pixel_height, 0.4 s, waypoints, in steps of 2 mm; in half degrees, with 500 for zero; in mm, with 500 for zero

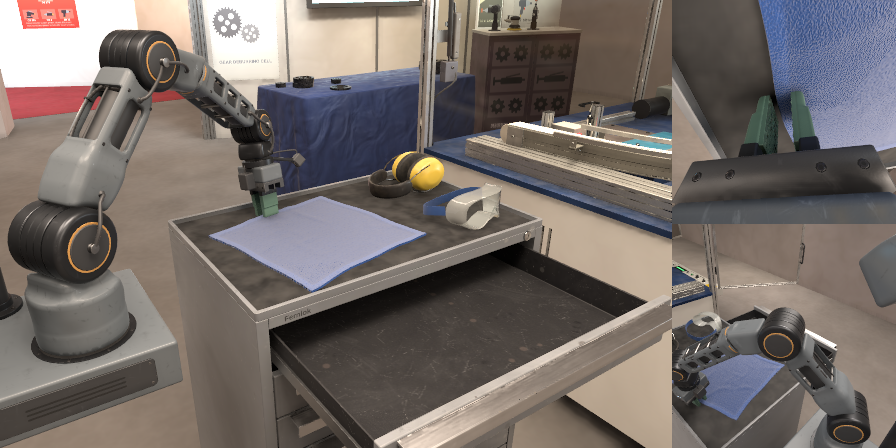R -165 476 1192, 13 98 -13, 67 -19 -72, 18. Camera 1452, -1 40 92, 100 2 0

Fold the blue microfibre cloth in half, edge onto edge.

R268211486506500506482
